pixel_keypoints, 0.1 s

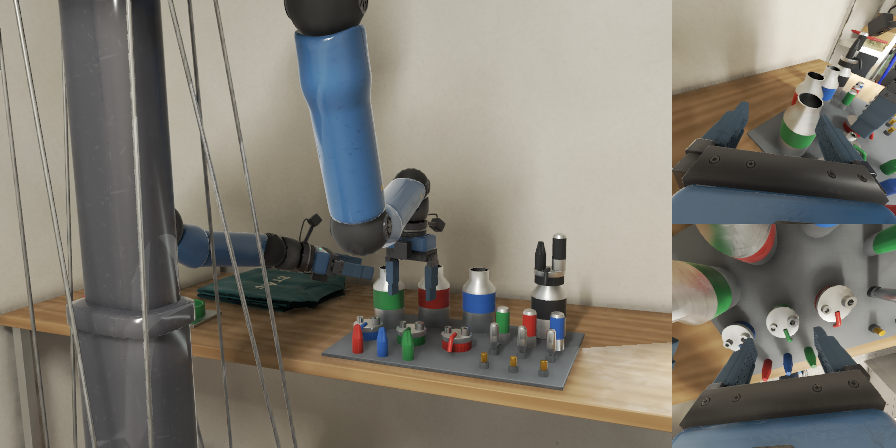R 160 143 1454, 3 99 16, 81 7 -58, 80. L 60 102 1602, 95 19 26, 24 15 -96, 94. Base. Camera 1338, -3 -99 -16

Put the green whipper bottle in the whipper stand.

R574516499554594499595604499 L475552496530575496517559497
